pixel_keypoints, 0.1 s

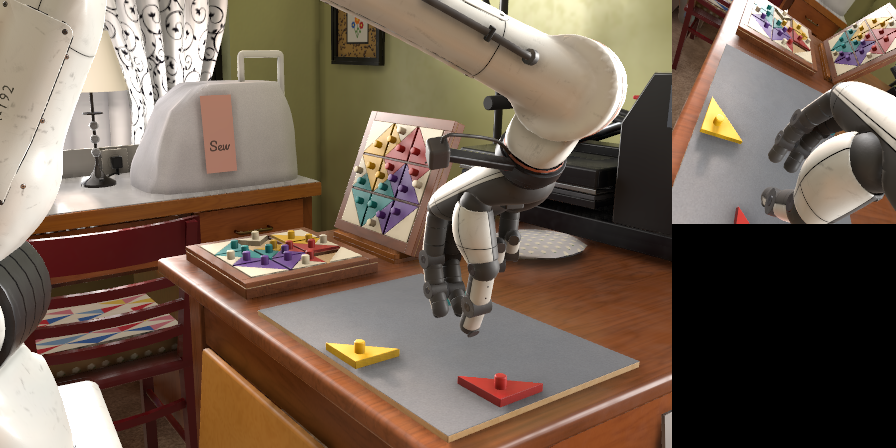R 139 95 796, -1 96 28, -27 -28 92, 29, tips 21 41 177, 34 91 178, 9 92 177, -14 57 94, -31 55 85. Camera 371, 0 -97 -24

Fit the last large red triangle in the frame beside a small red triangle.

R660498449662673447642645451t500501500i500501501r500500499l500500500
